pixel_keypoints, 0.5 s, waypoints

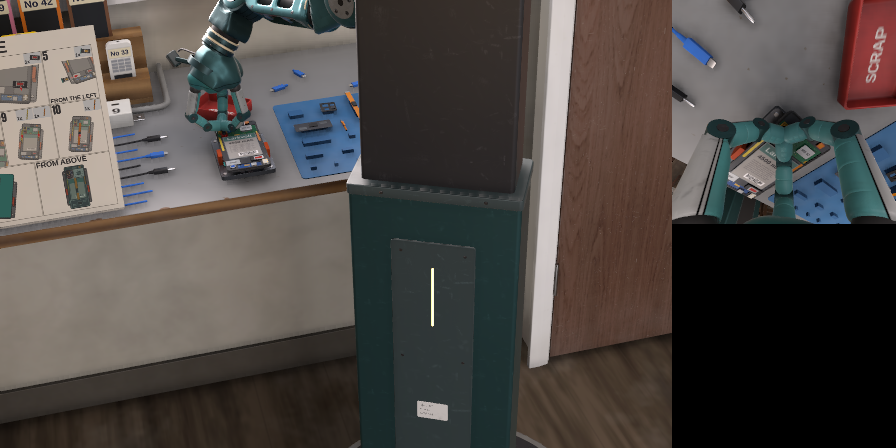R -204 -168 1994, 4 83 55, 88 -29 38, 0, tips 0 -6 136, 6 3 136, -6 4 135. Base. Camera 979, -5 -83 -55

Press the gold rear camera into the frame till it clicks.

R379266500375362498396353502t500520483i475485473m524486474 B500500500
